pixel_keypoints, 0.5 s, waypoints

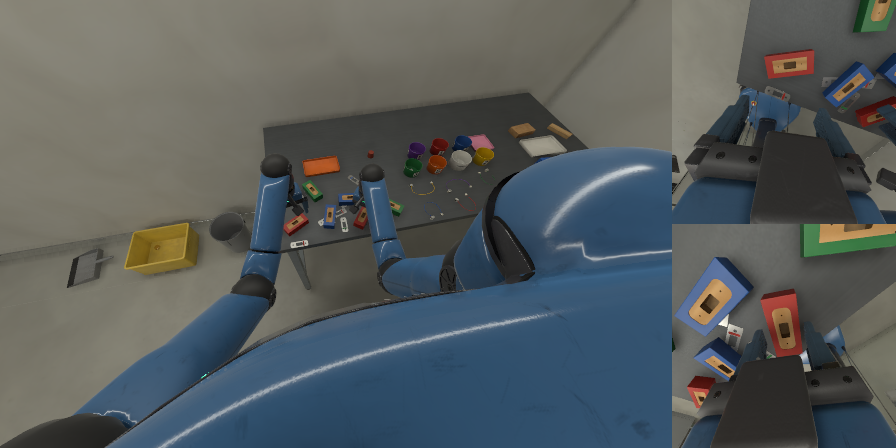R 113 -46 908, 0 48 88, 90 39 -21, 55. L -155 -36 778, 0 49 87, 92 -35 19, 94. Camera 819, 0 -49 -87

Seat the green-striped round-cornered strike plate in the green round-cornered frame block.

R515459478507485472520487488 L448451500
